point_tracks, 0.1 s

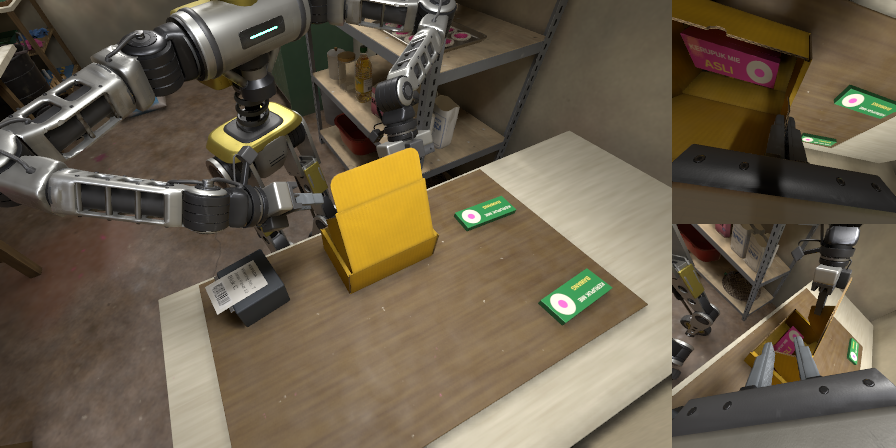R -50 -43 609, 67 -10 73, 70 -24 -67, 28. L 176 -75 699, 29 89 35, 89 -38 25, 2. Base. Camera 662, -7 -64 -77
0: (257.3, 204.7, 0.521)
1: (301.9, 204.6, 0.625)
2: (317.8, 197.5, 0.593)
10: (402.2, 137.0, 0.657)
11: (417.5, 188.1, 0.702)
12: (409.3, 191.6, 0.696)
base: (0.000, 0.000, 0.000)

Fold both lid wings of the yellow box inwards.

0: (252.9, 217.6, 0.528)
1: (303.3, 201.6, 0.617)
2: (316.5, 198.1, 0.579)
10: (402.3, 137.4, 0.658)
11: (417.0, 188.6, 0.702)
12: (409.7, 191.7, 0.697)
